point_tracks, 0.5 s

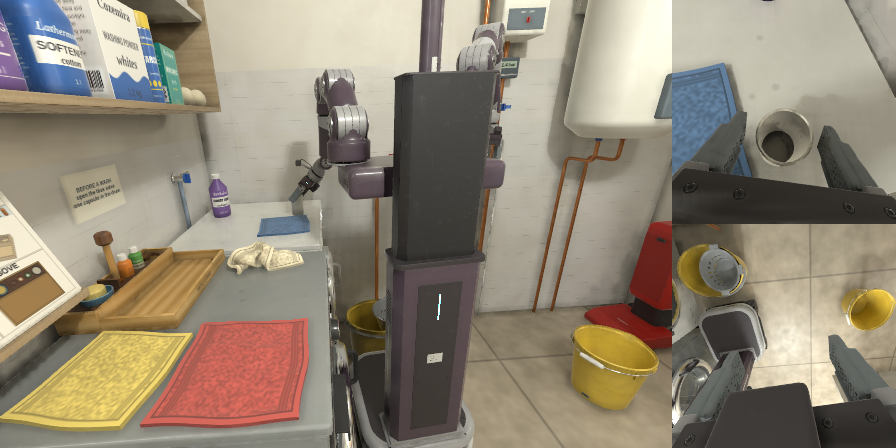R 620 -259 1257, 4 94 34, 99 -9 12, 94. L -177 -122 1345, -63 63 44, 30 -32 90, 78. Base. Camera 416, -4 -94 -34
0: (486.5, 131.5, 1.217)
1: (470.1, 162.2, 1.251)
2: (495.4, 160.5, 1.264)
10: (311.6, 177.0, 1.292)
11: (300.0, 193.3, 1.389)
12: (290.8, 198.5, 1.302)
base: (0.000, 0.000, 0.000)

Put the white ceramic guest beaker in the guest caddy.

0: (486.6, 131.4, 1.216)
1: (470.2, 162.2, 1.250)
2: (495.6, 160.5, 1.263)
10: (310.1, 179.9, 1.298)
11: (296.8, 196.8, 1.377)
12: (291.3, 200.0, 1.326)
